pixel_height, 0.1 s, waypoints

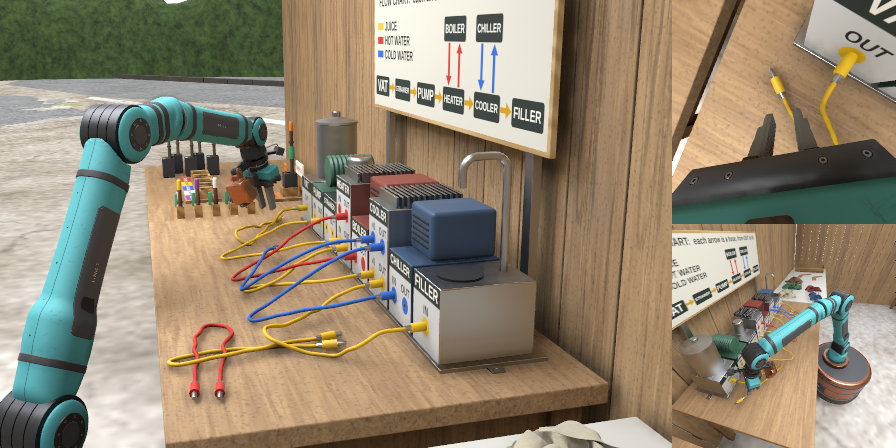R -201 474 2131, 17 95 25, 83 0 -56, 25. Base. Camera 536, 0 24 97, 100 1 0

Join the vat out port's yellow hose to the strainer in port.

R268206054500501500493 B500500500
